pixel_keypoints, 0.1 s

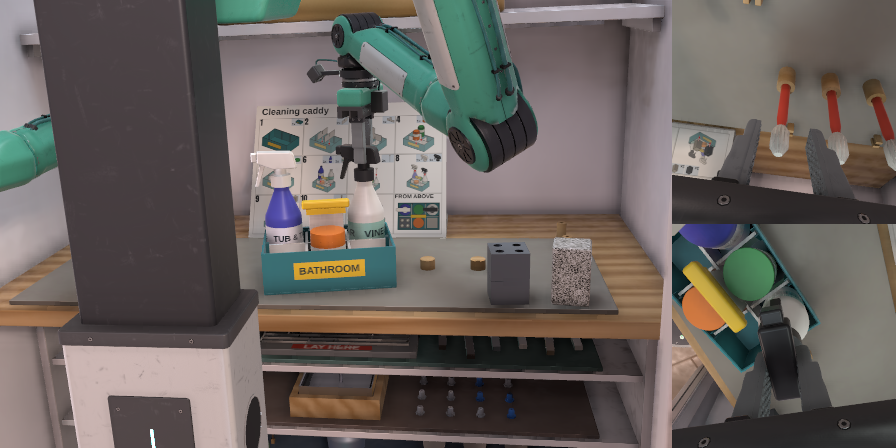R 48 -122 1388, 5 96 27, 38 -27 89, 21. L -315 -50 1474, 14 75 65, -98 -1 22, 40. Base. Camera 1287, -5 -96 -28

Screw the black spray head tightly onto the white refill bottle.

R523290499525393506528390493 L315382500 B500500500
